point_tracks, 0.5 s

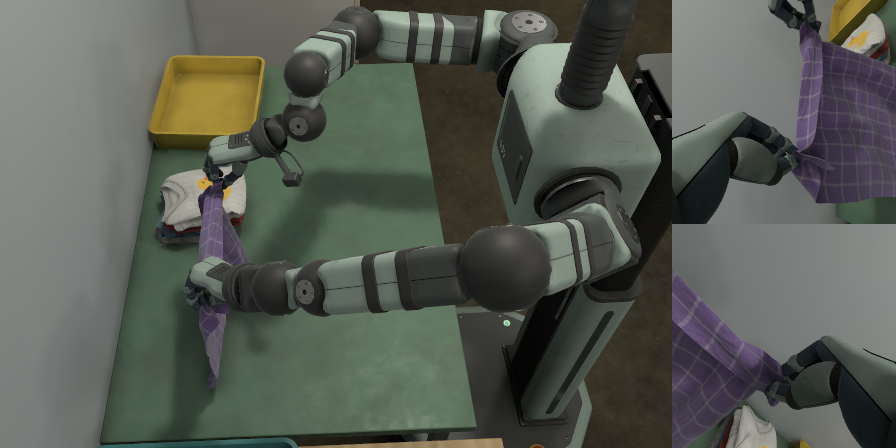R -201 -70 1141, -34 58 73, -94 -19 -29, 0, tips 12 31 105, 18 41 105, 4 41 106, -10 38 102. L -191 113 999, -34 59 73, 69 69 -23, 0, tips 14 -37 103, 18 -47 106, 4 -43 104, -10 -40 102. Base. Camera 1920, -1 -62 -79
0: (234.1, 134.3, 1.053)
1: (223.5, 183.3, 1.144)
2: (212.0, 180.9, 1.138)
3: (0.012, 0.031, 0.105)
4: (0.018, 0.041, 0.105)
5: (0.004, 0.041, 0.106)
6: (-0.010, 0.038, 0.102)
10: (225.9, 253.8, 0.911)
11: (212.2, 303.2, 0.997)
12: (203.7, 293.7, 1.001)
13: (0.014, -0.037, 0.103)
14: (0.018, -0.047, 0.106)
15: (0.004, -0.043, 0.104)
16: (-0.010, -0.040, 0.102)
base: (0.000, 0.000, 0.000)

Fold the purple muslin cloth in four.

0: (234.3, 133.8, 1.053)
1: (223.8, 182.8, 1.145)
2: (212.3, 180.4, 1.139)
3: (0.017, 0.065, 0.087)
4: (0.015, 0.021, 0.094)
5: (0.004, 0.031, 0.100)
10: (226.2, 253.0, 0.912)
11: (212.6, 302.5, 0.997)
12: (204.0, 293.0, 1.002)
13: (0.017, -0.062, 0.088)
14: (0.016, -0.027, 0.096)
15: (0.004, -0.037, 0.101)
